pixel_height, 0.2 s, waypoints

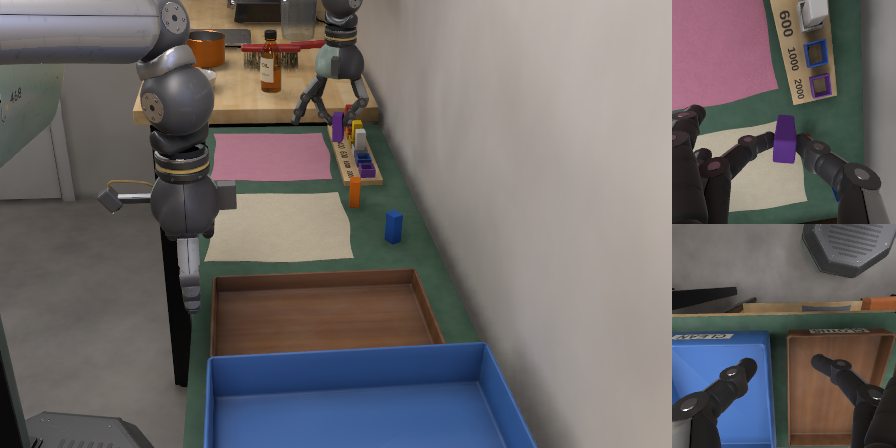R -159 504 745, 0 100 0, -18 0 98, 52, tips 0 -35 145, 23 103 129, 0 34 147, -23 103 129. L 21 520 1350, 0 100 -1, 98 0 -19, 14, tips 0 18 144, 23 -79 144, 0 -14 146, -23 -79 144. Base. Camera 664, 2 49 87, 100 -3 0

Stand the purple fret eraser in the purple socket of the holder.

R192282160500500500501t500501500i500500500m500500500r500500500 L362119135500472499486t500489495i500501500m500518492r500501500 B500500500
